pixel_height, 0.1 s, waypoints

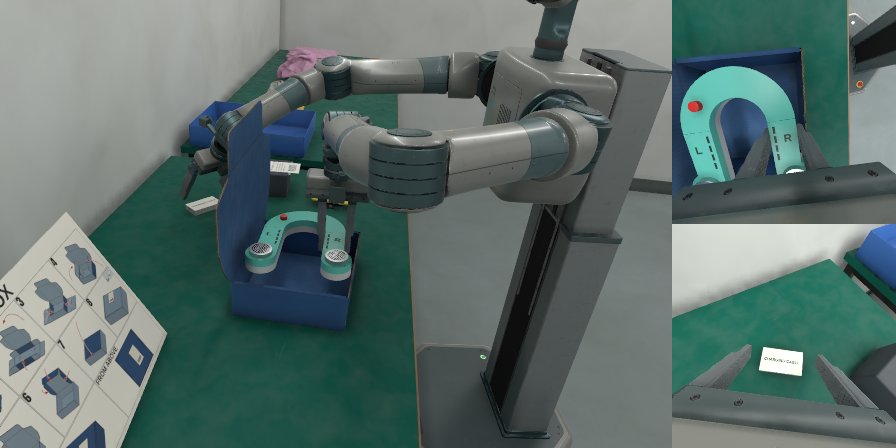R -322 649 1328, -40 83 39, 70 0 71, 118. L 41 585 961, 1 100 0, 100 -1 -8, 44. Base. Camera 715, 4 48 87, 100 -8 0

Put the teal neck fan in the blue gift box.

R203187067499500500500 L331243125500506501492 B500500500
